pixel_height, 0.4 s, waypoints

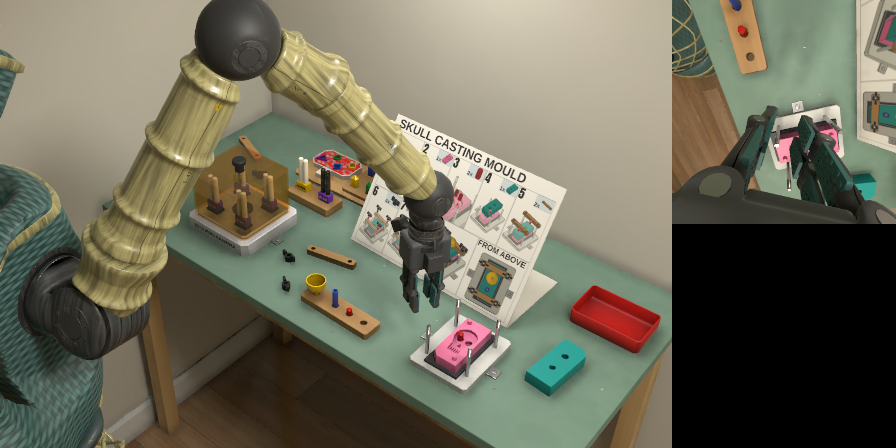R 160 1102 1231, 0 100 0, 94 0 33, 28. Base. Camera 1230, 0 60 80, 100 0 0

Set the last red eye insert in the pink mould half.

R351297072500500500500 B500500500
